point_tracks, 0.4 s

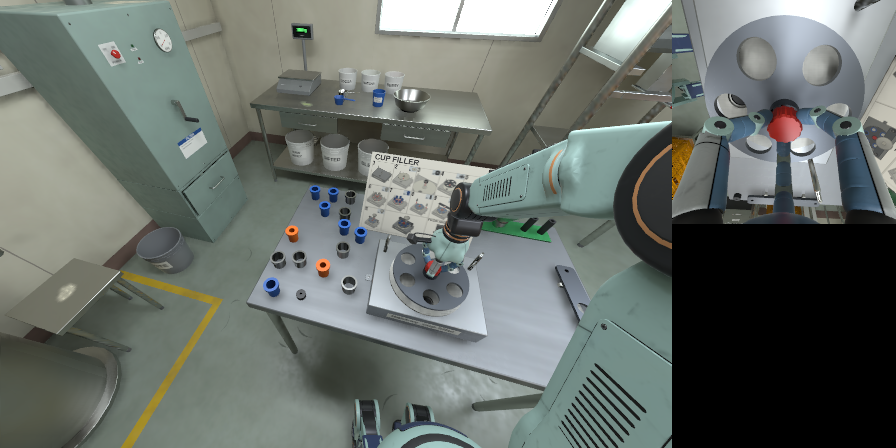R 278 122 635, 0 66 75, 62 -59 52, 31, tips 0 -23 146, 22 12 146, -21 11 146. Base. Camera 706, 0 -66 -75
0: (449.2, 240.6, 0.545)
1: (429.5, 272.4, 0.622)
2: (436.6, 260.0, 0.649)
3: (0.000, -0.023, 0.146)
4: (0.022, 0.012, 0.146)
5: (-0.021, 0.011, 0.146)
base: (0.000, 0.000, 0.000)

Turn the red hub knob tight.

0: (449.7, 240.2, 0.544)
1: (426.8, 265.8, 0.634)
2: (439.7, 265.6, 0.634)
3: (0.000, 0.008, 0.128)
4: (-0.017, -0.009, 0.116)
5: (0.016, -0.010, 0.117)
